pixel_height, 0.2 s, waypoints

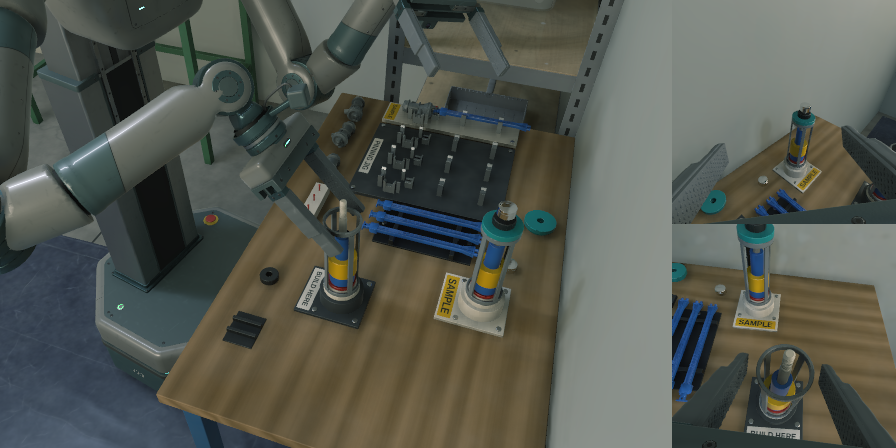R 15 616 611, 62 74 -24, -37 1 -93, 80. L 211 484 838, 31 35 -89, -89 -23 -40, 128. Camera 787, 0 71 71, 100 -1 0

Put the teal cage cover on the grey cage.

R340222178500500500500 L468069297501499500460
